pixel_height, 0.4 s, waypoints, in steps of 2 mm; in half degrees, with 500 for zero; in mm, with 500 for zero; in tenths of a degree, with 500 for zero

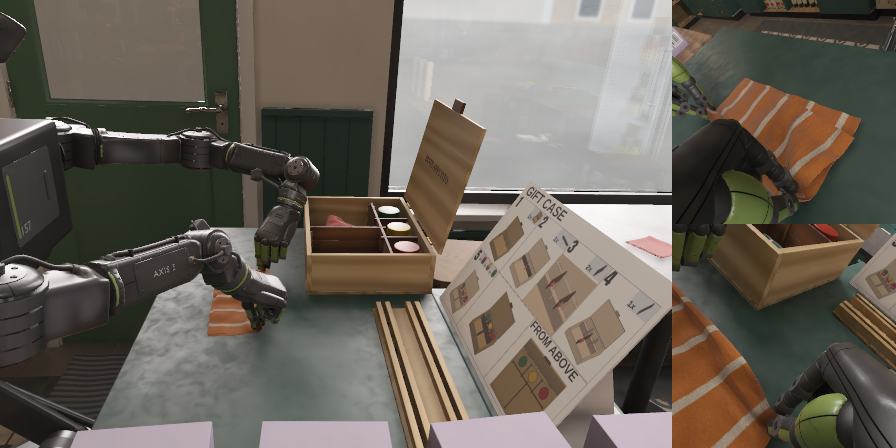R -122 525 786, -11 98 18, 87 0 49, 0, tips 14 41 126, 17 53 126, 6 45 63, -10 43 56, -22 41 51. L -140 524 1007, -13 99 5, 35 0 94, 0, tips 13 -42 124, 18 -55 127, 6 -45 63, -10 -43 56, -22 -42 51. Base. Camera 1347, 1 38 92, 100 -4 0

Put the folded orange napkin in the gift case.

R261321410t502522491i503478490m500499501r500500500l500500500 L266265411t504482493i502523490m500501501r500500500l500500500 B500500500
